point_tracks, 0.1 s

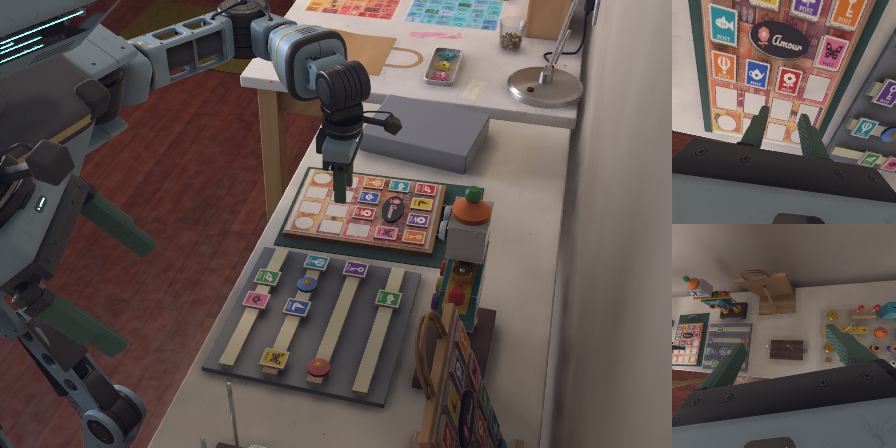R -185 57 735, 66 58 48, -3 66 -75, 110. L 13 -64 1499, 1 78 63, -23 62 -75, 41. Base. Camera 951, -1 -78 -62
0: (8.4, 207.8, 0.678)
1: (139.6, 238.3, 0.784)
2: (106.6, 345.6, 0.686)
10: (342.2, 130.3, 1.423)
11: (338.5, 197.2, 1.476)
12: (346.3, 177.3, 1.522)
base: (0.000, 0.000, 0.000)

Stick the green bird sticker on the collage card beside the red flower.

0: (8.3, 208.2, 0.677)
1: (139.6, 238.7, 0.784)
2: (106.5, 346.0, 0.686)
10: (324.6, 144.1, 1.390)
11: (321.2, 212.1, 1.443)
12: (329.7, 191.3, 1.489)
